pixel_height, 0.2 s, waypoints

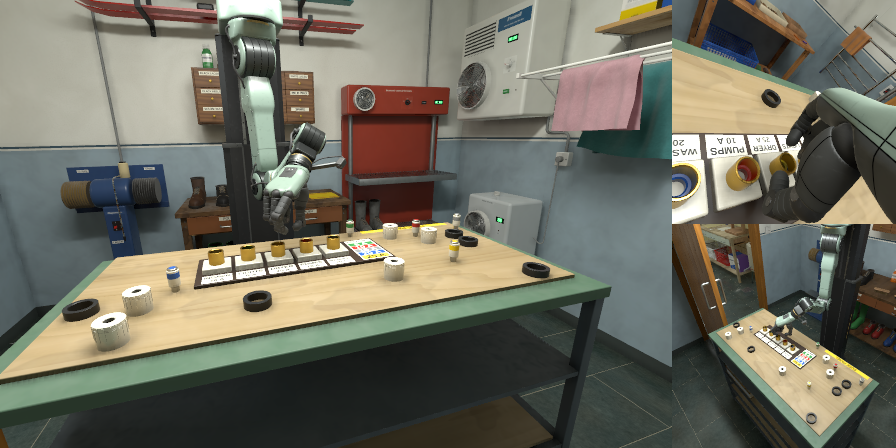R -113 220 708, -8 99 -13, -36 -15 -92, 23, tips 22 27 128, 22 85 130, 8 52 89, -13 48 79. Base. Camera 300, 0 27 96, 100 2 0

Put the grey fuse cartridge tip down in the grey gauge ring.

R309227084501499500499t500500500i499500500m500500500r500500499 B500500500
